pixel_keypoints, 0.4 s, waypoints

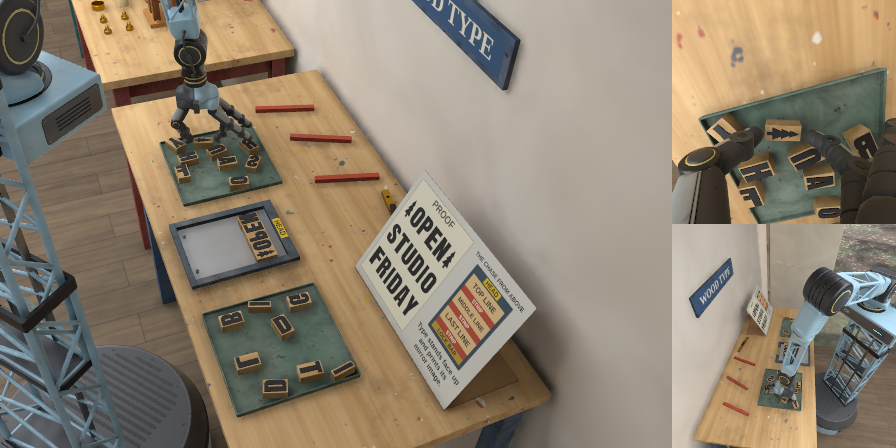R -369 -245 1972, -2 71 70, 100 -5 8, 56, tips 0 -40 176, 30 124 157, 0 39 178, -30 124 157. Base. Camera 2139, 5 -71 -71

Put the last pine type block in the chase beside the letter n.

R362318504353372503382370504i500500500m500500500r500499500 B500500500
